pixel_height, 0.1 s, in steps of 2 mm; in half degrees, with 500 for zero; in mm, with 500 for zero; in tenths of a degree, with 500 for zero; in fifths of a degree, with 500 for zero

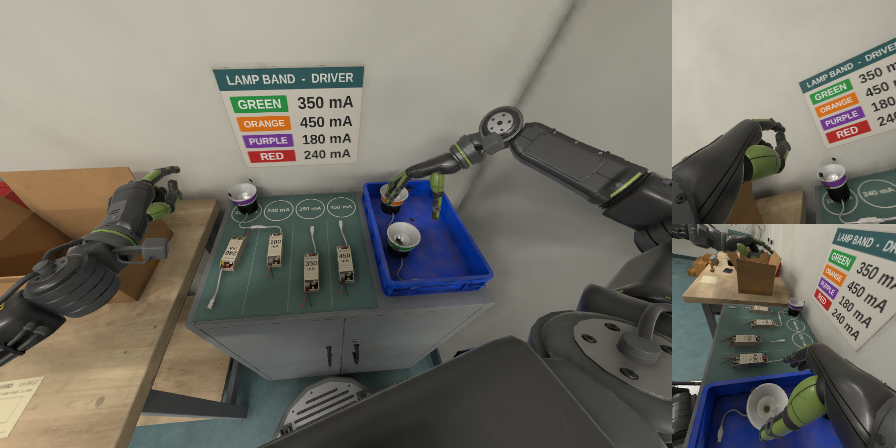R 180 372 385, -18 92 -36, -90 0 45, 96, tips 15 -9 124, 21 102 126, 4 103 126, -13 104 122, -28 102 104. L -330 320 351, 10 65 75, 26 71 -65, 0, tips 33 -78 95, 29 -109 121, 5 -40 64, -10 -38 59, -22 -37 54. Base. Head -20 48. Camera 1444, 0 75 67, 100 0 0

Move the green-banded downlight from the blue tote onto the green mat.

R413207536499499500500i500501500m500500500r500500500l500500500 L179199562500500500500t501500501i500500500m500500500r500500500l500500500 B500500500
